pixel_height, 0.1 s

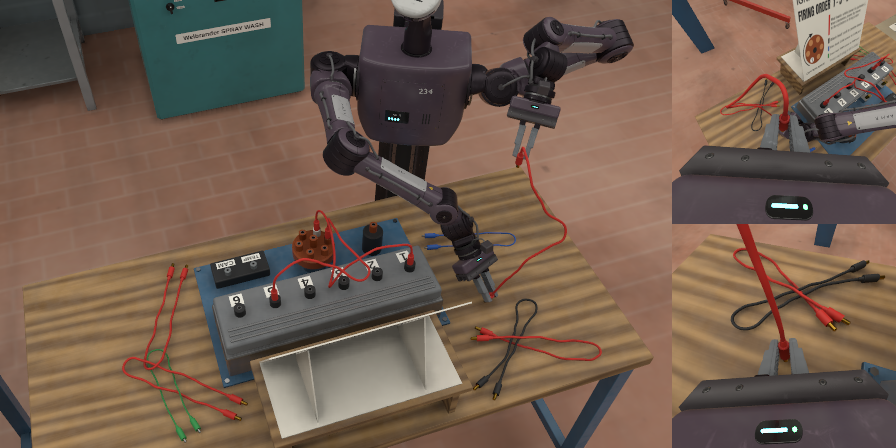R 416 1559 1100, 45 70 -56, -76 -3 -65, 14. L 439 1162 1220, -26 71 -65, -93 0 37, 14. Base. Camera 1590, 1 76 65, 100 -1 0

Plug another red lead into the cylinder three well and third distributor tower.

R489293034500500500486 L520152429500500500487 B500500500
